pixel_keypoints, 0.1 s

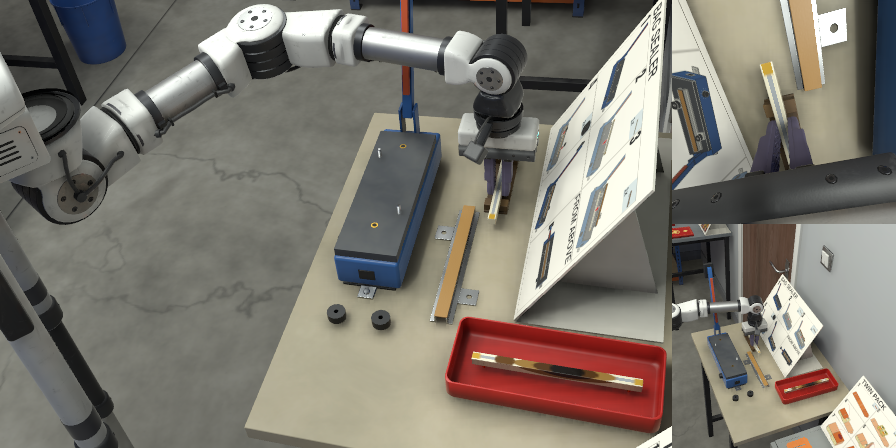R 251 -59 1330, 13 71 69, -95 -11 29, 11. Base. Camera 941, -14 -71 -69

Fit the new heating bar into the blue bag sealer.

R660336491667430492654428490 B500500500
